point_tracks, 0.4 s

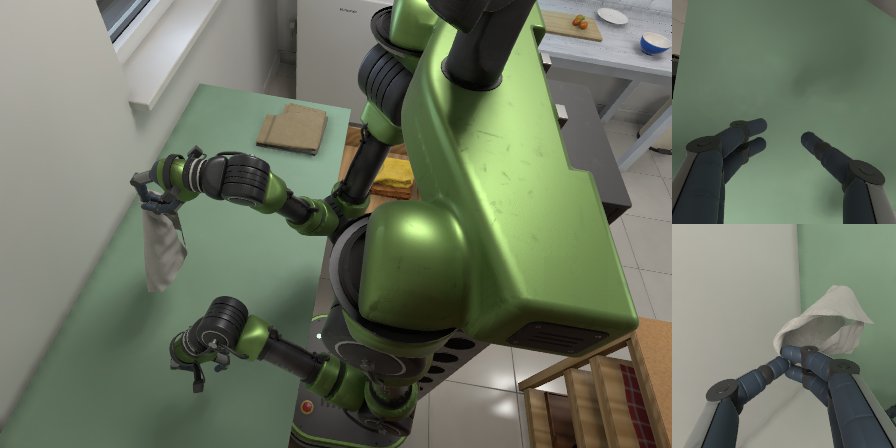R -370 -49 779, -76 28 59, 63 52 57, 0, tips 0 -3 141, 12 7 144, -12 7 144. L -292 313 883, -9 57 82, -98 11 -19, 37, tips 0 27 146, 12 -27 147, -12 -27 147. Base. Camera 1190, 9 -57 -82
0: (178.9, 176.9, 0.708)
1: (141.9, 195.2, 0.773)
2: (151.1, 200.9, 0.784)
3: (0.000, -0.003, 0.141)
4: (0.012, 0.007, 0.144)
5: (-0.012, 0.007, 0.144)
10: (192.9, 347.0, 0.785)
11: (190.5, 366.0, 0.878)
12: (217.0, 361.4, 0.888)
13: (0.000, 0.027, 0.146)
14: (0.012, -0.027, 0.147)
15: (-0.012, -0.027, 0.147)
base: (0.000, 0.000, 0.000)

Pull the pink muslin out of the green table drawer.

0: (180.9, 175.5, 0.709)
1: (143.7, 193.9, 0.774)
2: (152.9, 199.6, 0.785)
3: (0.000, 0.007, 0.136)
4: (0.012, -0.003, 0.140)
5: (-0.012, -0.004, 0.139)
10: (194.3, 345.8, 0.785)
11: (191.7, 365.0, 0.878)
12: (218.0, 360.5, 0.889)
13: (0.000, 0.027, 0.145)
base: (0.002, 0.003, 0.002)
